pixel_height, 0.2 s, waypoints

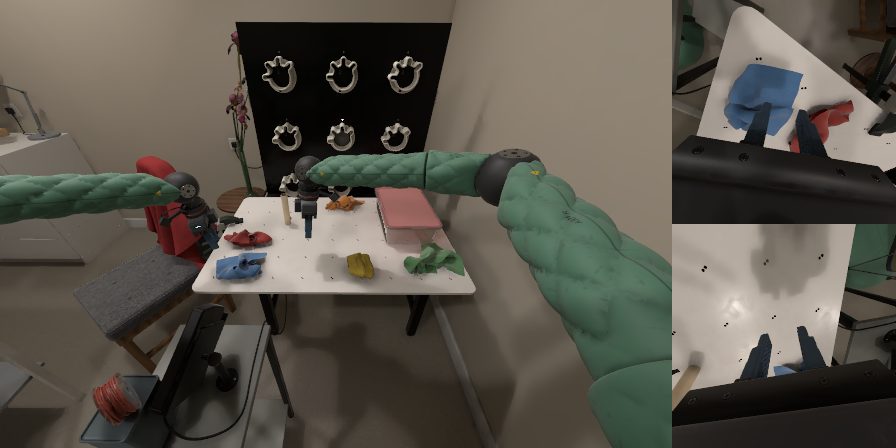R -93 516 649, -7 98 -19, 14 -18 -97, 36. L -401 530 613, 13 99 5, -34 0 94, 34. Base. Head 2 36. Camera 637, 0 60 80, 100 0 0

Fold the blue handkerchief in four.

R300233112504503502500 L214242100 B500500500 E500500
